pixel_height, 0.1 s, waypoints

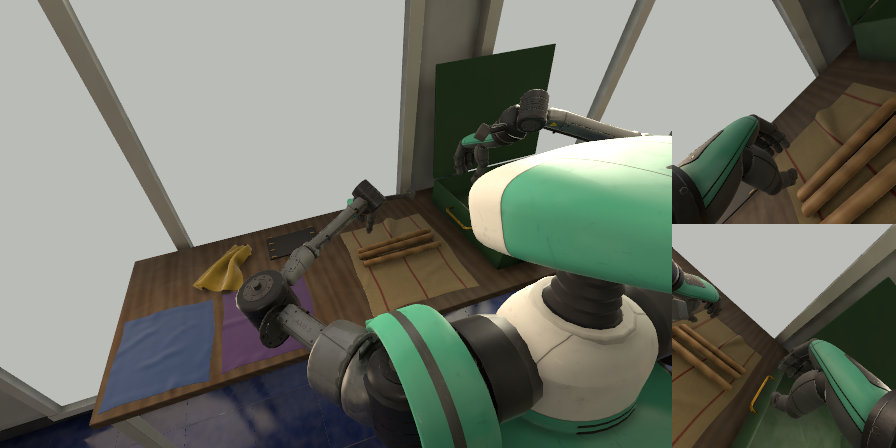R 306 444 711, -2 100 3, -42 -4 91, 32, tips 15 24 124, 21 70 125, 4 71 125, -12 71 122, -27 73 110. L 46 609 733, -1 100 9, 9 9 -99, 33, tips 15 -23 124, 21 -71 126, 4 -71 125, -12 -72 122, -28 -73 109. Base. Camera 700, -5 63 77, 100 8 0

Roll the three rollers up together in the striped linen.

R445178223501494501501t500499500i500500500m500500500l500500500 L363221084498502499501t500500501i500500500m500500501r500500500l501499500 B500500500
